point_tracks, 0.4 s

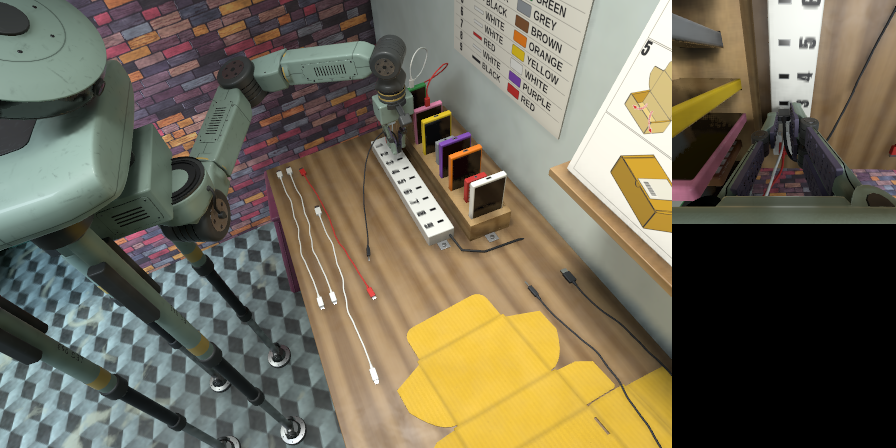R 157 -210 1079, 19 58 79, -93 36 -4, 14. Base. Camera 798, -20 -63 -75
0: (392.0, 104.2, 0.984)
1: (402.0, 139.4, 1.079)
2: (389.7, 144.0, 1.078)
base: (0.000, 0.000, 0.000)

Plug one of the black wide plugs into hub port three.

0: (392.1, 104.3, 0.985)
1: (400.5, 140.2, 1.080)
2: (391.4, 143.6, 1.079)
